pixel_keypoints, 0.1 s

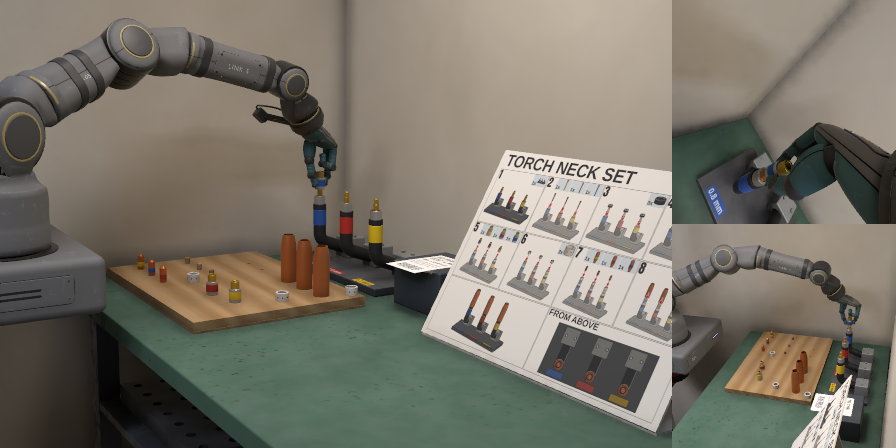R -29 -83 1701, -1 98 18, 66 -13 74, 7, tips 13 25 104, 13 51 105, 6 38 53. Base. Camera 396, 1 -98 -18

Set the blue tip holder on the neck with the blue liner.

R484342500481437502487436499t501511497i501490497m500500500 B500500500
